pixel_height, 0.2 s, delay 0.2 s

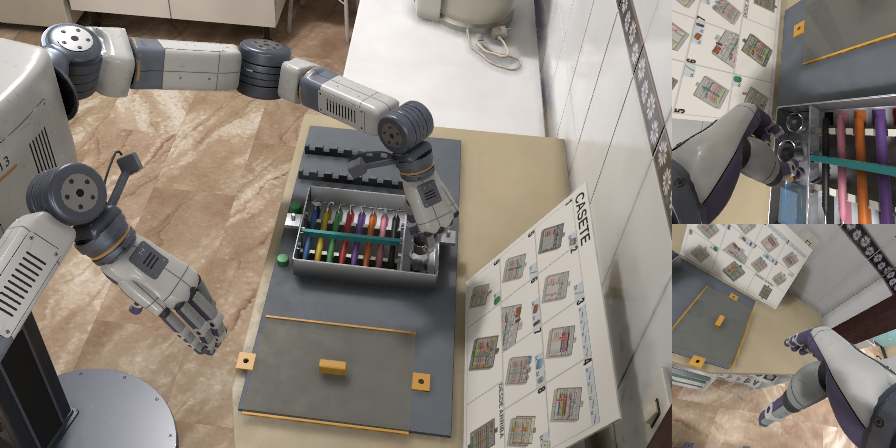R -190 810 637, 0 100 0, 94 0 -33, 96, tips 15 -12 123, 21 106 124, 4 106 125, -13 107 122, -28 104 102. L 171 1015 984, 3 97 23, -46 -19 87, 16, tips 15 -25 124, 15 -66 125, 7 -45 63, -10 -42 56, -22 -42 51. Base. Camera 1078, 1 71 71, 100 -2 0

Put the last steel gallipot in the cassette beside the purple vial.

R176318268 L420243053501500499485t501492498i501508499m500501500r500500500l501501501 B500500500
